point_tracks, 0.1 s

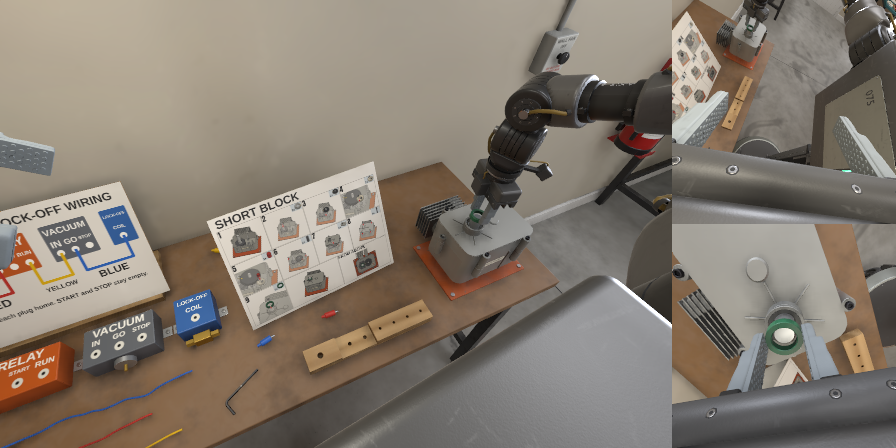R 343 -27 784, 0 63 77, 15 76 -63, 37. L -192 -19 195, 78 16 60, 47 48 -74, 110. Base. Camera 802, 0 -64 -77
0: (499.0, 173.4, 0.691)
1: (474.5, 202.8, 0.801)
2: (484.8, 220.5, 0.766)
10: (-433.5, 119.5, 0.123)
11: (-27.2, 249.3, 0.147)
12: (32.4, 154.5, 0.243)
base: (0.000, 0.000, 0.000)

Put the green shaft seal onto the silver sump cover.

0: (496.9, 177.8, 0.700)
1: (476.1, 211.7, 0.799)
2: (479.6, 217.9, 0.787)
10: (-432.4, 119.4, 0.123)
11: (-26.6, 249.0, 0.147)
12: (32.6, 154.4, 0.244)
base: (0.000, 0.000, -0.001)
